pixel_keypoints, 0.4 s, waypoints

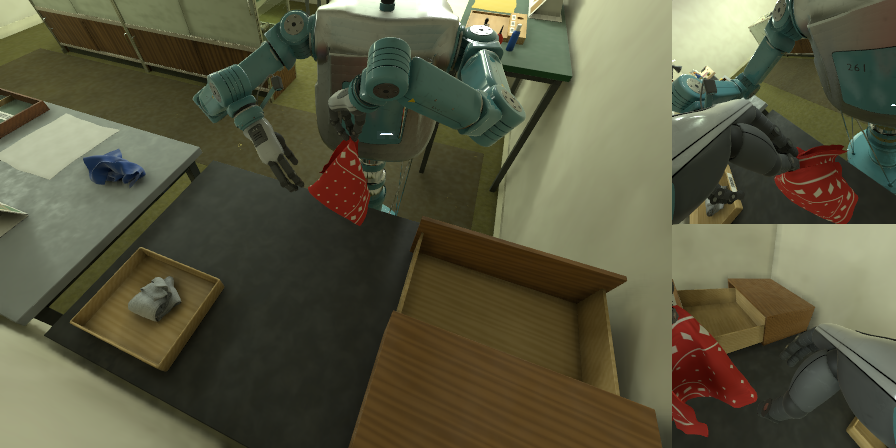R -95 -122 701, 48 46 75, 19 78 -60, 66, tips 15 6 124, 21 87 125, 4 88 125. L 32 -206 678, 11 49 87, 77 51 -39, 0, tips 14 -34 126, 21 -46 124, 5 -50 126. Base. Camera 781, 0 -60 -80

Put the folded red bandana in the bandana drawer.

R435382575472408550471448548t500500500i500501500m500500500 L508293500t502488497i499504499m500503498 B500500500
